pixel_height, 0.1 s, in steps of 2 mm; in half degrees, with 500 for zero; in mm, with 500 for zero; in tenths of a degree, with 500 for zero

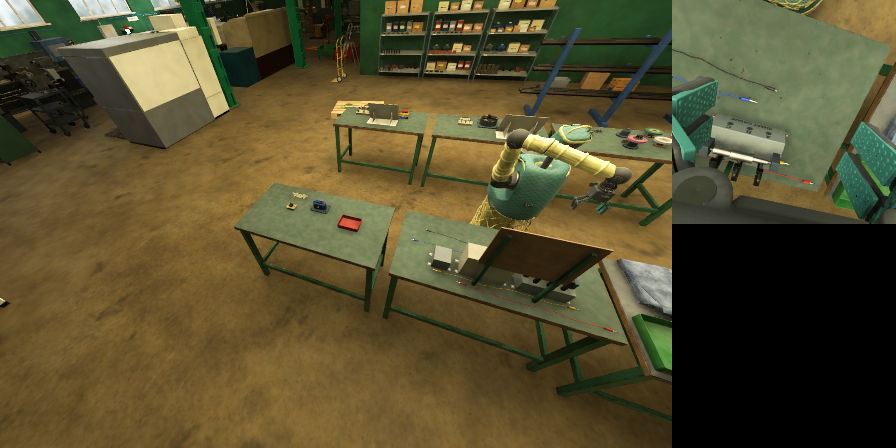R 1383 996 967, 0 100 0, 93 0 -38, 112. Base. Camera 2300, -5 73 68, 100 6 0

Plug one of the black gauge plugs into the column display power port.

R584208652500500500500 B521499464
